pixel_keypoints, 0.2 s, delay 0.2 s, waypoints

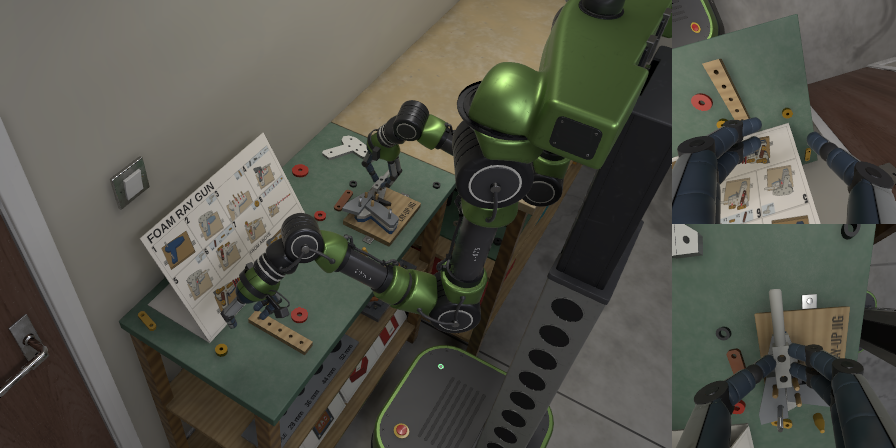R 122 -119 1753, 1 69 72, 85 37 -37, 12, tips 0 -17 145, 12 12 146, -12 12 146. L -180 187 1328, -28 63 73, -77 31 -56, 49, tips 0 34 145, 12 -32 146, -12 -32 147. Base. Camera 1281, 3 -68 -73

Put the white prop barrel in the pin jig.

R546386505541434503547439506t500512496i500492497m500492497 L423586500396646499426626501t500500500i500499500m500500500 B500500500
